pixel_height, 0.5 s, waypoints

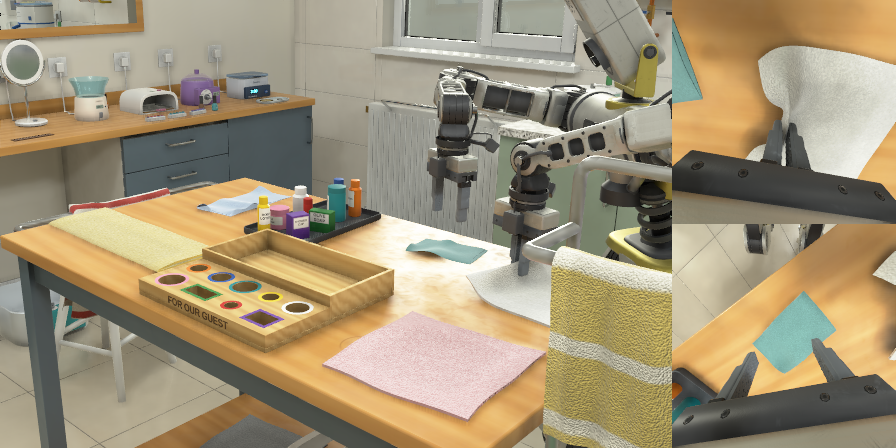R 237 470 1549, 0 100 0, 46 0 -89, 75. L 342 518 1352, -3 100 3, 62 4 -79, 7. Base. Camera 553, 0 31 95, 100 -1 0

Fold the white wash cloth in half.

R448209083500500500500 L530248076509500507501 B500500500
